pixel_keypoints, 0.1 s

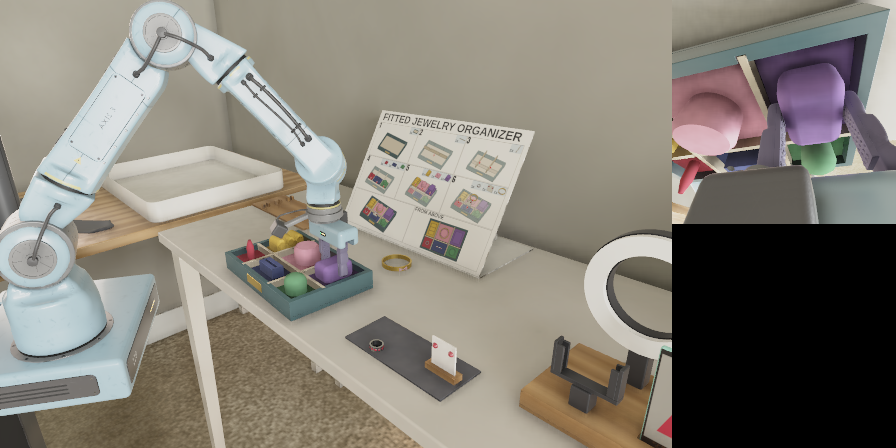R -17 70 974, 5 93 36, 58 27 -77, 45. Camera 481, -5 -93 -37

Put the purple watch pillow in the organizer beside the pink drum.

R487465500480544504502562496
